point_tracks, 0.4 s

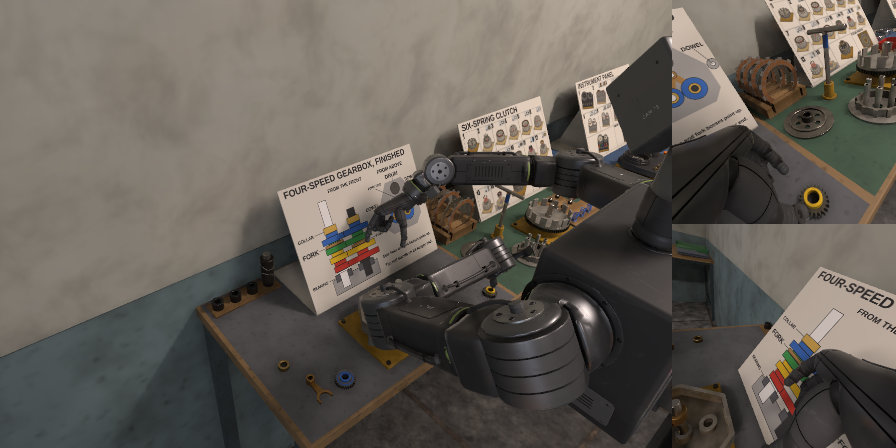R 114 38 1131, -11 98 17, -98 -13 14, 48, tips 13 -2 105, 13 81 105, 6 36 62, -9 34 55, -18 33 50. L 364 129 1173, 37 68 63, 33 54 -77, 21, tips 12 -16 105, 12 -62 106, 6 -37 62, -8 -33 55, -18 -33 50. Base. Camera 825, 3 -82 -57
0: (390.8, 188.2, 1.110)
1: (398.7, 241.4, 1.126)
2: (369.7, 237.4, 1.136)
3: (0.013, -0.002, 0.105)
4: (0.013, 0.081, 0.105)
5: (0.006, 0.036, 0.062)
6: (-0.009, 0.034, 0.055)
7: (-0.018, 0.033, 0.050)
10: (476.8, 244.3, 1.097)
11: (491.1, 282.1, 1.157)
12: (481.3, 271.4, 1.189)
13: (0.012, -0.016, 0.105)
14: (0.012, -0.062, 0.106)
15: (0.006, -0.037, 0.062)
16: (-0.008, -0.033, 0.055)
17: (-0.018, -0.033, 0.050)
base: (0.000, 0.000, 0.000)

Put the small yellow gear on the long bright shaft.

0: (390.6, 188.2, 1.110)
1: (398.7, 241.4, 1.126)
2: (369.5, 237.3, 1.135)
5: (0.006, 0.037, 0.061)
10: (476.6, 247.4, 1.105)
11: (490.7, 284.6, 1.165)
12: (481.0, 273.7, 1.197)
16: (-0.008, -0.034, 0.055)
